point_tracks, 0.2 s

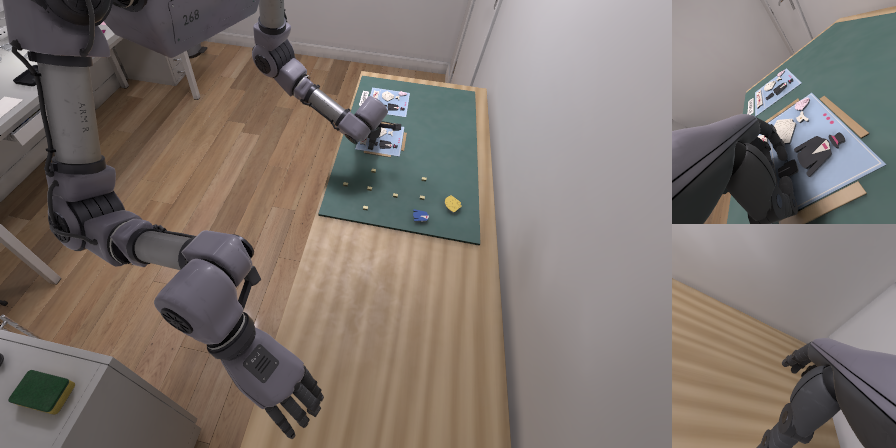R -82 247 582, -3 61 79, 84 44 -31, 96, tips 15 -12 123, 26 105 124, 5 106 125, -16 106 122, -40 102 103. L 123 -274 1259, -3 61 79, -12 78 -61, 10, tips 15 -28 108, 22 -64 110, 5 -43 75, -11 -40 66, -27 -38 59. Base. Camera 1654, 3 -61 -79
0: (275.8, 354.6, 0.488)
1: (254.6, 359.4, 0.600)
2: (313.5, 401.2, 0.565)
3: (0.015, -0.012, 0.123)
4: (0.026, 0.105, 0.124)
5: (0.005, 0.106, 0.125)
6: (-0.016, 0.106, 0.122)
7: (-0.040, 0.102, 0.103)
10: (375.1, 112.8, 1.164)
11: (370.7, 145.5, 1.250)
12: (371.3, 139.7, 1.268)
13: (0.015, -0.028, 0.108)
14: (0.022, -0.064, 0.110)
15: (0.005, -0.043, 0.075)
16: (-0.011, -0.040, 0.066)
17: (-0.027, -0.038, 0.059)
base: (0.000, 0.000, 0.000)

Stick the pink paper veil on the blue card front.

0: (275.7, 354.7, 0.488)
1: (254.6, 359.4, 0.600)
2: (313.5, 401.3, 0.564)
10: (375.0, 113.4, 1.164)
11: (370.7, 146.1, 1.249)
12: (371.3, 140.3, 1.268)
14: (0.022, -0.065, 0.110)
16: (-0.012, -0.039, 0.066)
17: (-0.027, -0.037, 0.059)
